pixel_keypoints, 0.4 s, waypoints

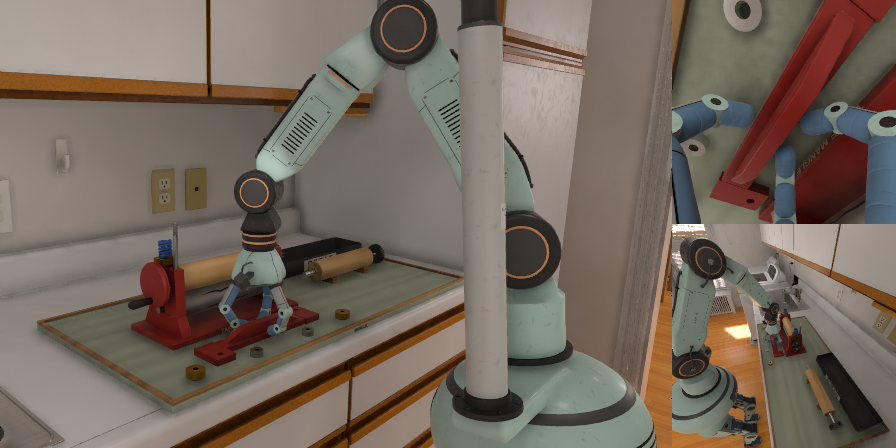R -139 187 1038, -3 98 20, -76 -16 63, 38, tips 0 -35 133, 19 12 133, -19 13 132. Base. Camera 426, 4 -98 -21

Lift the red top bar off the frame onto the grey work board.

R422538495433642493410629496t500506499i504501500m497500501
